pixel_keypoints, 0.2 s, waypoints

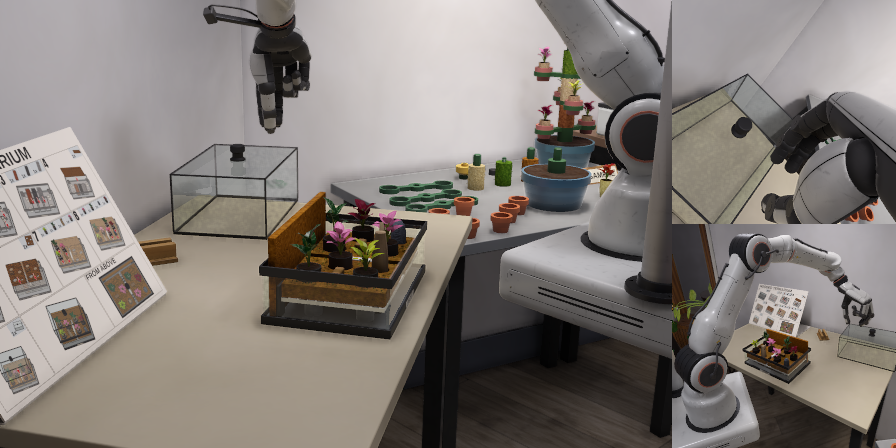R -125 -200 1659, 1 96 29, -4 -29 95, 38, tips 21 37 177, 34 96 178, 9 96 178, -14 57 94, -31 56 84. Base. Camera 526, 0 -95 -30

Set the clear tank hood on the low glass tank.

R417247523420344523417336522t500500499i499500500m500500500r500500500l501500499 B500500500
